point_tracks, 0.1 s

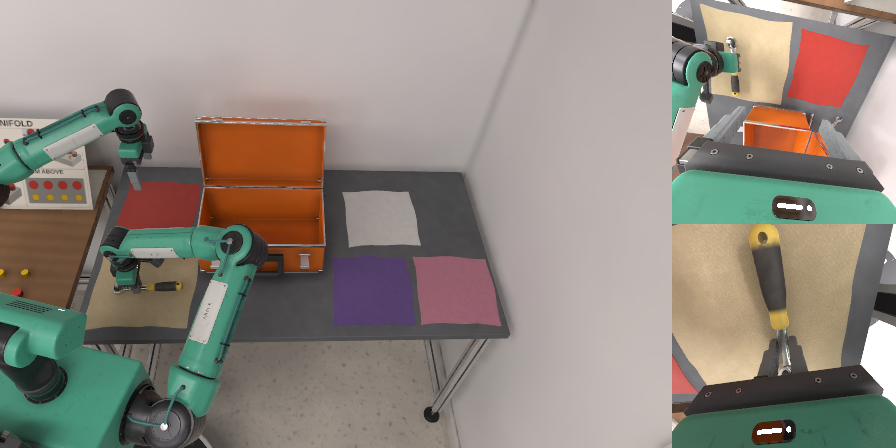R -585 183 1457, -8 63 77, 12 77 -62, 15. L -530 -147 1357, -7 64 76, -3 -77 64, 110. Base. Camera 1329, 8 -64 -77
0: (125.8, 262.1, 1.364)
1: (136.8, 280.3, 1.468)
2: (135.2, 290.6, 1.446)
10: (131.0, 135.2, 1.266)
11: (146.6, 153.2, 1.399)
12: (136.2, 186.3, 1.315)
base: (0.000, 0.000, 0.000)

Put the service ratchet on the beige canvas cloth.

0: (119.6, 263.2, 1.367)
1: (130.8, 283.5, 1.466)
2: (129.4, 289.3, 1.453)
10: (131.2, 135.2, 1.266)
11: (146.7, 153.2, 1.399)
12: (136.4, 186.4, 1.315)
